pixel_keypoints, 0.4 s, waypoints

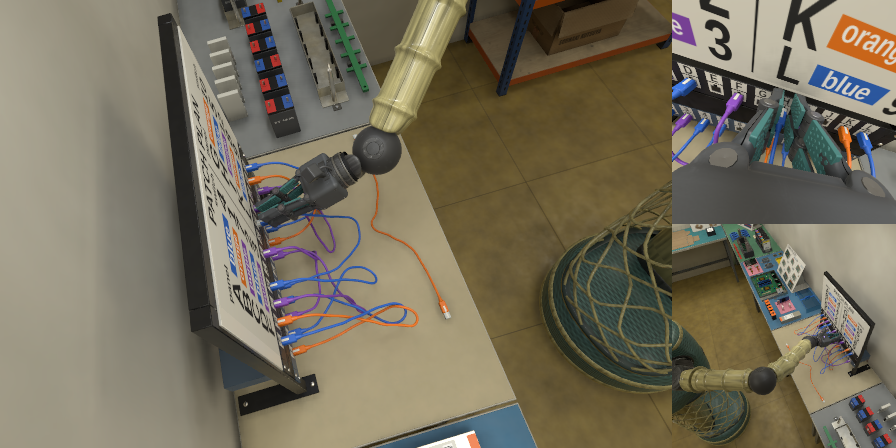R -122 -23 839, -85 47 26, -31 -82 47, 13. Base. Camera 1757, -12 -46 -88

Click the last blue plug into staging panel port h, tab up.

R481439501430493503427477499 B500500500
